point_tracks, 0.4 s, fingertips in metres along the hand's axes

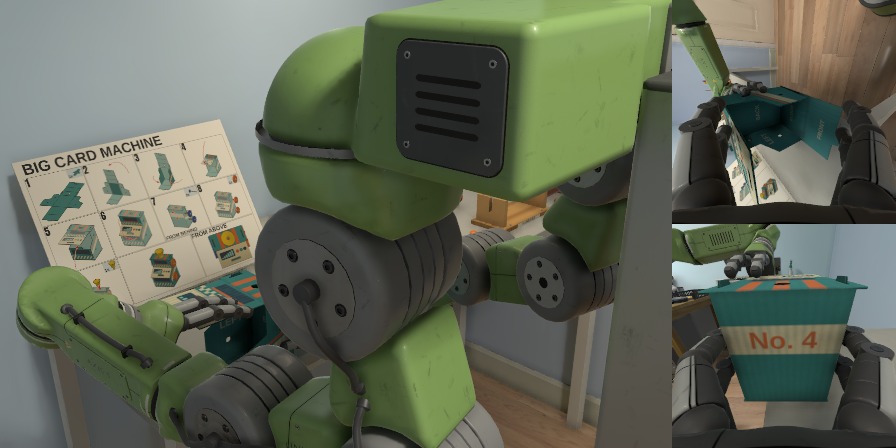R -117 154 1104, -72 31 -62, -69 -25 68, 105, tips 18 -62 148, 18 60 147, -18 60 147, -18 -60 147. L -171 183 976, 60 35 72, -42 90 -9, 126, tips 18 74 147, 18 -74 147, -18 -73 147, -18 74 146. Base. Camera 1426, -3 -93 -37
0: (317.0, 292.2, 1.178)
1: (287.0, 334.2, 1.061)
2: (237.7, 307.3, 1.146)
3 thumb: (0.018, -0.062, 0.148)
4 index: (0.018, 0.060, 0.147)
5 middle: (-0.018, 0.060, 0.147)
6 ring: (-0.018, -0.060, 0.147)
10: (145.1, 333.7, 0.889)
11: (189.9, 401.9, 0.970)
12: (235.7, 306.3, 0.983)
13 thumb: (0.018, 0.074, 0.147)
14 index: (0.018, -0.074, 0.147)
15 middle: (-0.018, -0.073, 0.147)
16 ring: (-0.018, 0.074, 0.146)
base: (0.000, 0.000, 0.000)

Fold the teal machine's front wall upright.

0: (316.5, 292.4, 1.179)
1: (283.3, 332.7, 1.067)
2: (240.1, 309.0, 1.141)
3 thumb: (0.018, -0.052, 0.150)
4 index: (0.018, 0.040, 0.149)
5 middle: (-0.018, 0.040, 0.149)
6 ring: (-0.018, -0.038, 0.148)
10: (130.7, 397.4, 0.896)
11: (201.7, 429.3, 0.994)
12: (216.3, 333.3, 0.967)
14 index: (0.018, -0.073, 0.147)
